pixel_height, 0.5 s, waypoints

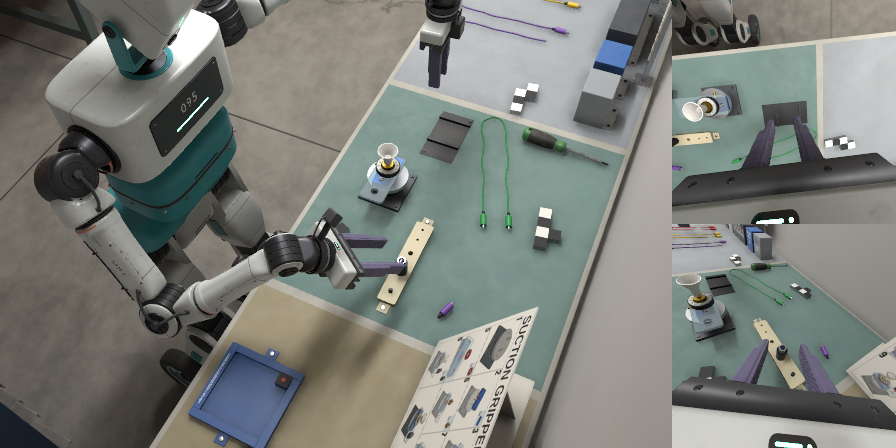R 30 1145 724, 71 61 35, 45 0 -89, 56. L 157 1056 1132, 1 100 0, 41 0 91, 35. Base. Camera 1243, -5 82 57, 100 6 0

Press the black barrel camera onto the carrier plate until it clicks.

R401265033500500500486 L437074186 B500500500
